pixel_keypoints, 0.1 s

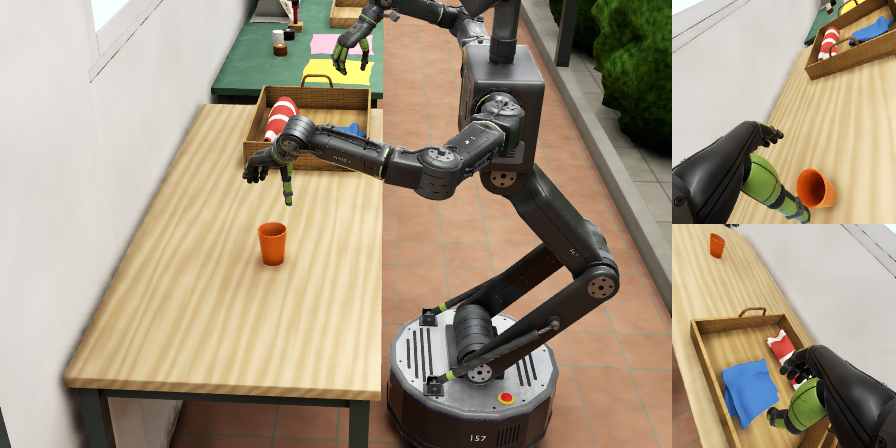R 52 -469 2436, 0 86 51, -87 25 -42, 50, tips 15 14 124, 21 79 125, 4 79 125, -13 80 122, -28 82 109. L -142 -81 1848, -7 81 58, 60 50 -63, 96, tips 16 12 123, 21 -106 124, 4 -106 125, -13 -107 122, -28 -103 103. Base. Camera 1061, 1 -86 -51

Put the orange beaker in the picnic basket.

R517209501527264501505270500t500500500i500500500m500500500r500500500 L439377501452463500424428501t500500500i500500500m500500500r500500500l500499500 B501521499
